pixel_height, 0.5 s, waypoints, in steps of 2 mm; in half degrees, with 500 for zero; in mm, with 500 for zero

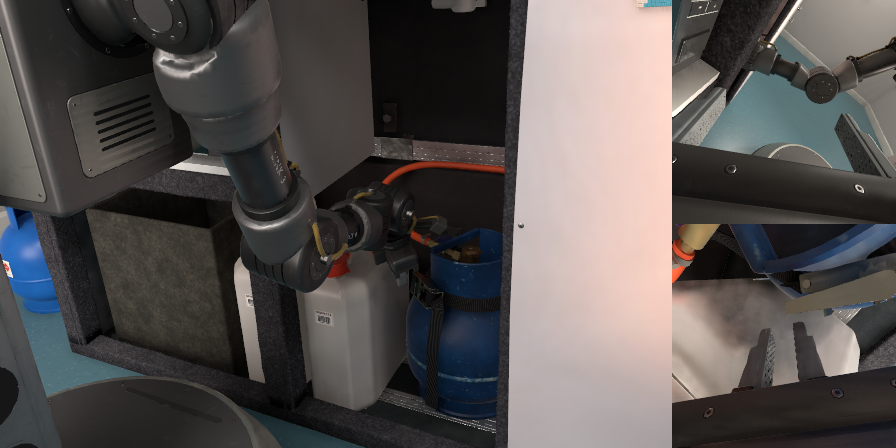R 78 611 1101, 10 88 46, 30 41 -86, 20. L -332 277 1027, 88 20 -43, -32 -40 -86, 110. Camera 889, -3 41 91, 100 7 0

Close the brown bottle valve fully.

R400250164497503504500 L146133306
